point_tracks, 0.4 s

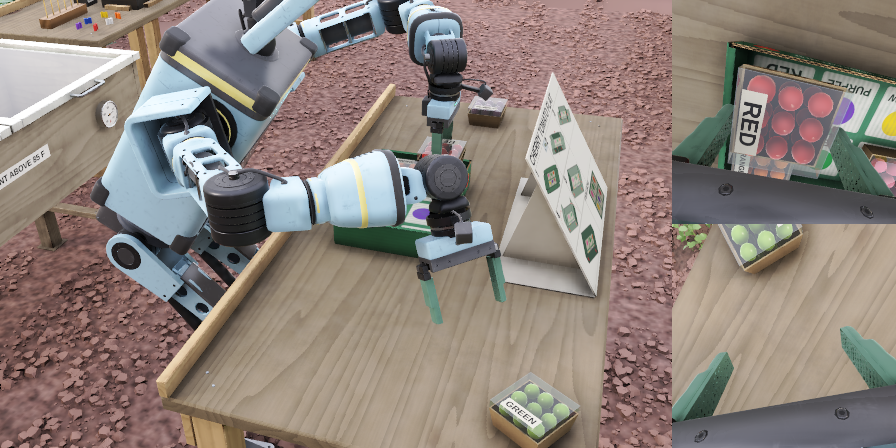R 209 127 1149, 24 96 16, -92 28 -26, 103. L 233 -167 1599, 3 85 53, -35 51 -79, 88. Base. Camera 1636, -4 -85 -53
0: (451.0, 230.9, 1.130)
1: (501.0, 291.8, 1.166)
2: (432.7, 315.5, 1.133)
10: (443.5, 95.6, 1.535)
11: (435.0, 157.6, 1.556)
12: (446.5, 136.8, 1.642)
base: (0.000, 0.000, 0.000)

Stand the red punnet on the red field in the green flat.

0: (474.8, 270.1, 1.062)
1: (531.2, 329.6, 1.098)
2: (468.5, 363.5, 1.046)
10: (443.6, 95.4, 1.535)
11: (435.2, 157.1, 1.557)
12: (446.4, 136.8, 1.640)
